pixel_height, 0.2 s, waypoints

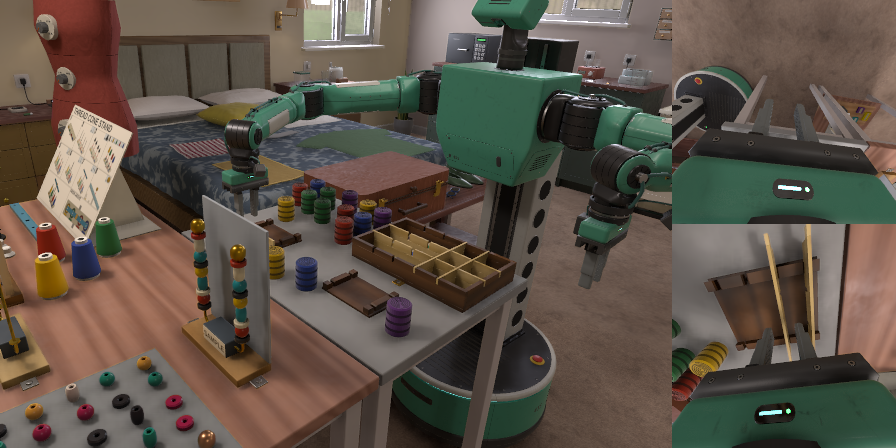R -215 505 1191, 1 100 0, -73 0 -68, 32. L 484 440 787, 0 100 0, -74 0 -68, 32. Base. Camera 591, 1 41 91, 100 -4 0

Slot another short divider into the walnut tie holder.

R247223055499499501500 L589277150 B500500500
